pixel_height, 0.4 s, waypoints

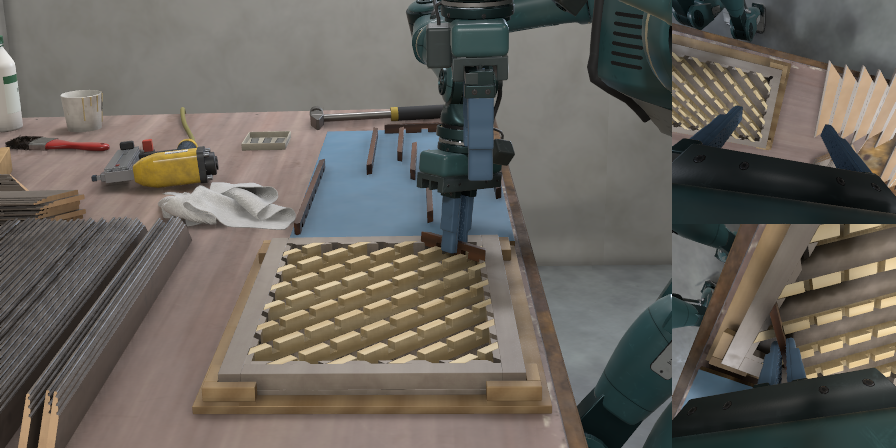R 136 473 1384, -10 99 -10, -75 -14 -65, 8. L 119 250 993, 0 100 1, -8 1 -100, 110. Base. Camera 516, -1 30 95, 100 4 0

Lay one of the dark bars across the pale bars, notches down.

R453246036510500489492 L477147266 B500500500
